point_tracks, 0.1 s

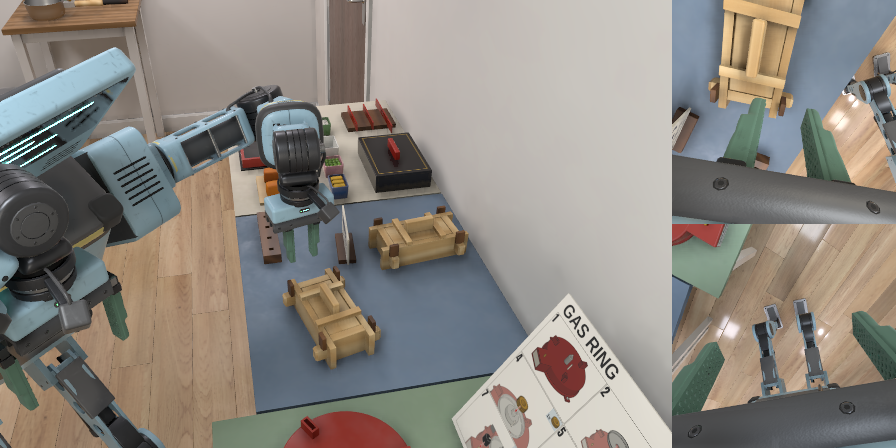R -293 154 682, 1 80 60, -57 49 -65, 110. L -61 49 1096, 1 80 60, -91 26 -33, 32. Base. Camera 878, 0 -80 -60
0: (43.5, 280.3, 0.610)
1: (121.2, 325.1, 0.724)
2: (21.9, 399.2, 0.639)
10: (297.9, 195.3, 1.024)
11: (287.6, 254.2, 1.088)
12: (314.3, 246.4, 1.105)
base: (0.000, 0.000, 0.000)

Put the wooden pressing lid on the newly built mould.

done
